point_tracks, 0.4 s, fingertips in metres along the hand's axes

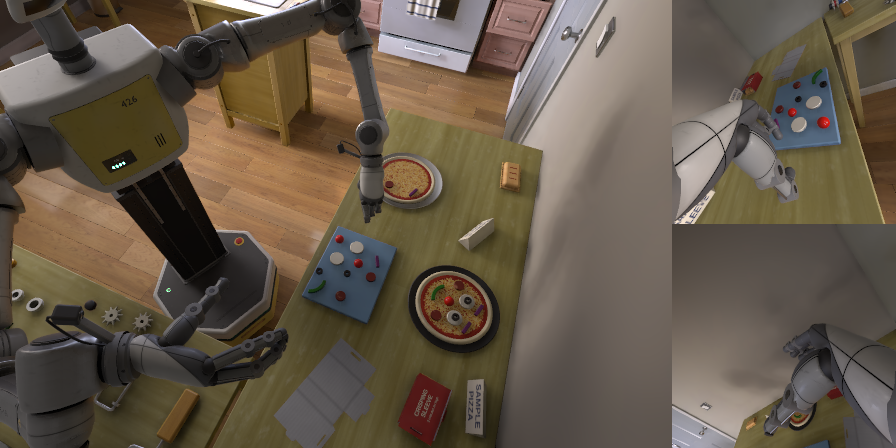R -122 119 502, 66 -52 54, 74 55 -37, 104, tips 9 -10 133, 25 112 135, 7 113 135, -11 113 131. L 87 -40 1093, 0 56 83, -6 -83 56, 31, tips 14 -18 123, 16 -84 124, 7 -47 80, -11 -44 71. Camera 1831, 0 -54 -84
0: (167.7, 373.5, 0.436)
1: (218.7, 281.5, 0.525)
2: (277.2, 339.0, 0.478)
3 thumb: (0.009, -0.010, 0.133)
4 index: (0.025, 0.112, 0.135)
5 middle: (0.007, 0.113, 0.135)
6 ring: (-0.011, 0.113, 0.131)
10: (366.9, 183.8, 0.993)
11: (363.1, 202.9, 1.107)
12: (364.9, 216.5, 1.079)
13 thumb: (0.014, -0.018, 0.123)
14 index: (0.016, -0.084, 0.124)
15 middle: (0.007, -0.047, 0.080)
16 ring: (-0.011, -0.044, 0.071)

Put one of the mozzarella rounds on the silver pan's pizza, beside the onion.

0: (167.6, 373.8, 0.436)
1: (218.6, 281.7, 0.525)
2: (277.1, 339.2, 0.478)
10: (351.6, 205.5, 0.960)
11: (351.4, 223.2, 1.073)
12: (347.5, 237.2, 1.045)
14 index: (0.016, -0.083, 0.124)
16 ring: (-0.011, -0.044, 0.072)
